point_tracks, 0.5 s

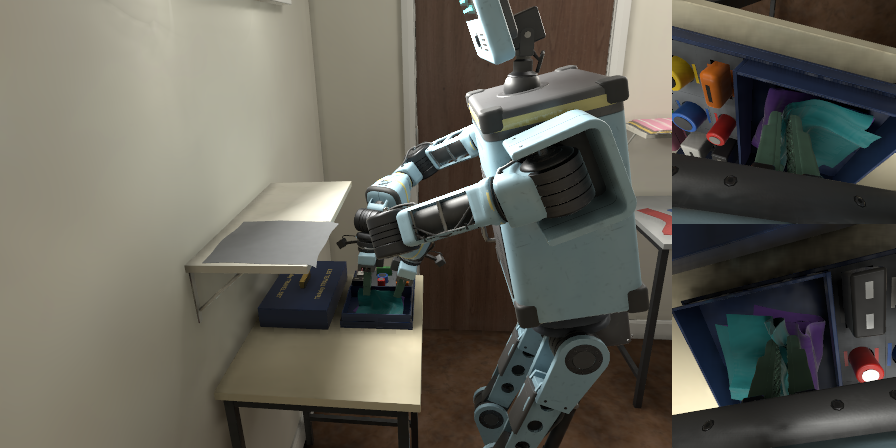R 92 195 1446, -2 98 21, 18 -20 96, 9. L 181 197 1426, -21 82 53, -21 49 -85, 8. Base. Camera 751, -8 -93 -35
0: (367.7, 249.8, 1.421)
1: (365.6, 290.7, 1.432)
2: (366.7, 287.5, 1.460)
10: (409.0, 258.3, 1.363)
11: (396.6, 293.6, 1.415)
12: (397.6, 287.8, 1.438)
base: (0.000, 0.000, 0.000)

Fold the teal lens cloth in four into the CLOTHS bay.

0: (367.5, 252.9, 1.438)
1: (366.1, 293.5, 1.447)
2: (367.2, 290.6, 1.474)
10: (408.3, 261.5, 1.378)
11: (396.9, 296.5, 1.429)
12: (397.8, 291.0, 1.452)
